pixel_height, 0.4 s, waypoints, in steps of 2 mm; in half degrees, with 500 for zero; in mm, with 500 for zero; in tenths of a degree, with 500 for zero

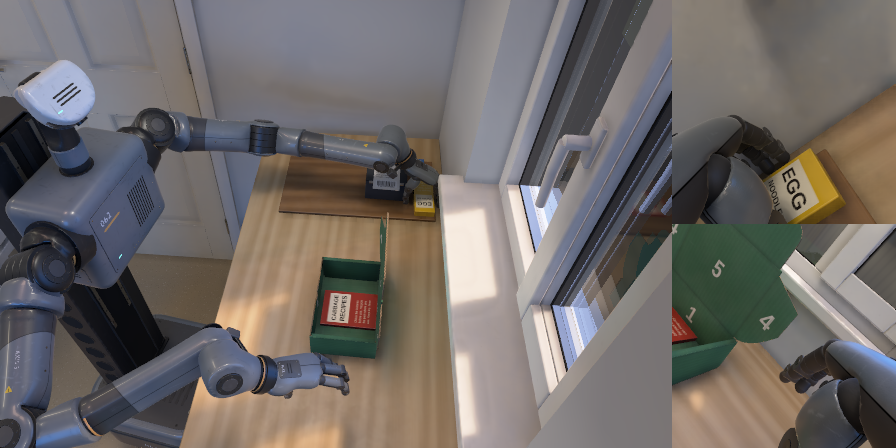R -43 937 430, 24 97 5, 94 -25 23, 94, tips 17 -8 123, 29 101 125, 6 102 124, -18 102 121. L 254 1044 1042, 2 100 -7, -100 2 7, 79, tips 17 1 123, 28 -94 125, 6 -95 125, -17 -95 121. Base. Camera 1896, 0 74 67, 100 0 0

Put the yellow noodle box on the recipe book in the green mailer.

R313383479500500500499t500500501i500500500m500500500r500500500 L422200426499499499484t500490500i500507500m500508500r500508500 B500500500
